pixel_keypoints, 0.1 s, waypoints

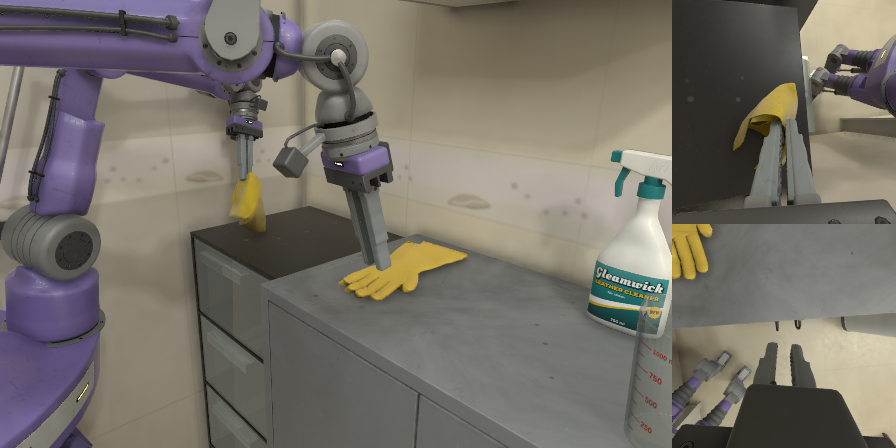R 49 40 592, 23 89 39, 53 22 -82, 14. L -215 -115 1154, 5 99 -15, -72 -7 -69, 4. Camera 1278, 1 -95 -30

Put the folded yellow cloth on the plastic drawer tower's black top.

R517409500532541500548552500 L406355507404426510409428505
